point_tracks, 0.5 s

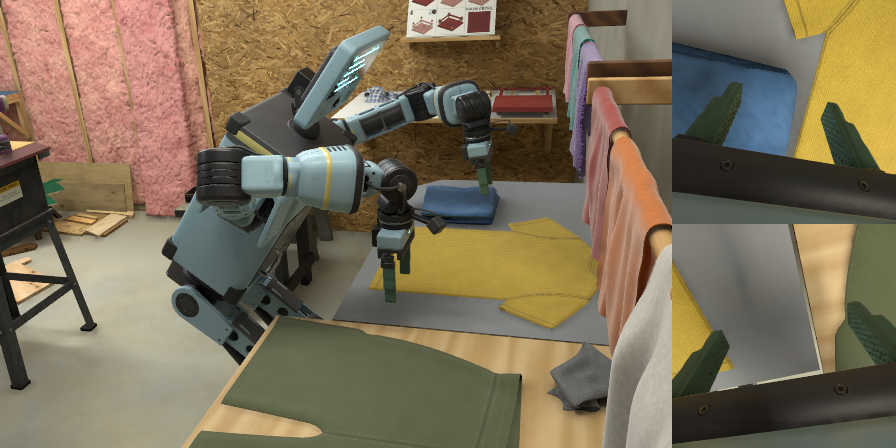R 122 112 1265, 7 92 37, -32 38 -87, 110. L 390 -101 1676, 23 92 31, -30 38 -88, 74. Base. Camera 1512, -7 -92 -38
0: (395.1, 223.7, 1.220)
1: (404.5, 266.0, 1.322)
2: (388.9, 296.1, 1.209)
10: (477.8, 139.6, 1.638)
11: (483.5, 190.0, 1.635)
12: (487.1, 178.3, 1.717)
base: (0.000, 0.000, 0.000)

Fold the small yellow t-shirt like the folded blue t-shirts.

0: (395.0, 223.7, 1.220)
1: (404.5, 265.9, 1.322)
2: (388.8, 296.1, 1.208)
10: (504.5, 152.5, 1.638)
11: (521.4, 199.1, 1.633)
12: (522.5, 189.7, 1.696)
